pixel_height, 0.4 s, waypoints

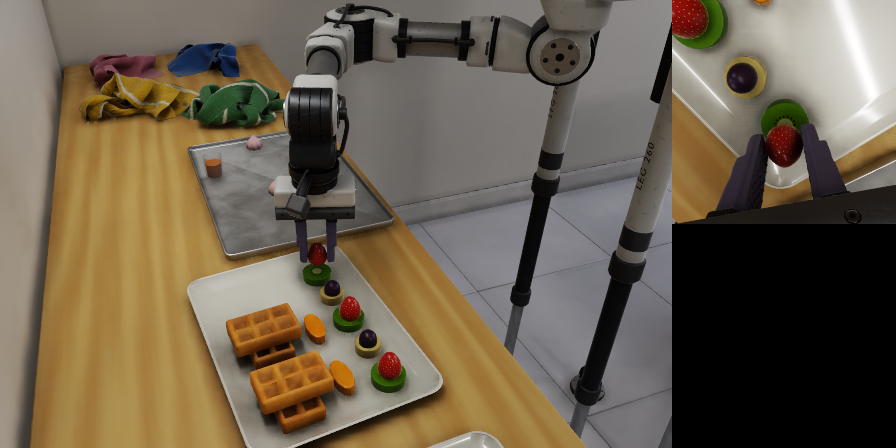R -37 531 733, 0 100 0, -100 0 -1, 29. Base. Camera 583, -1 55 84, 100 2 0

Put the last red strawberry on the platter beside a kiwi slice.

R316260037500500500499 B500500500
